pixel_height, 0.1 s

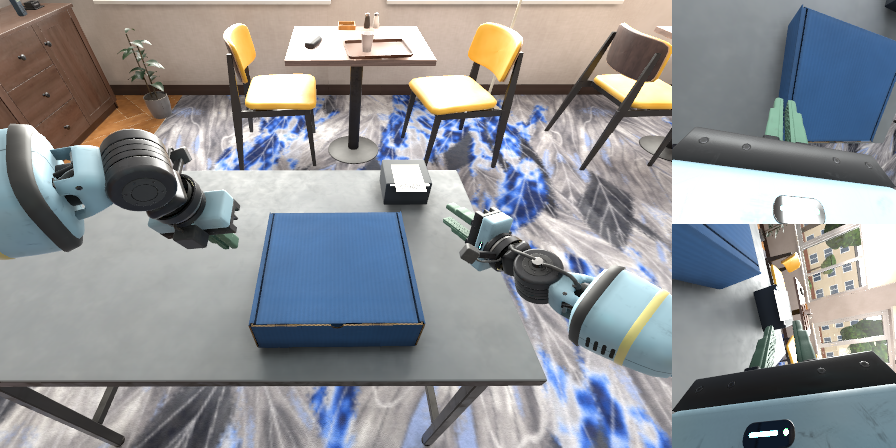R 246 485 500, -41 19 89, 1 -98 21, 25. L -183 418 368, 20 93 30, 98 -19 -6, 5. Base. Head 0 46. Camera 605, 0 72 70, 100 0 0

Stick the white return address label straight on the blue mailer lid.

R451214120500500500500 L228240186500500500502 B541500500
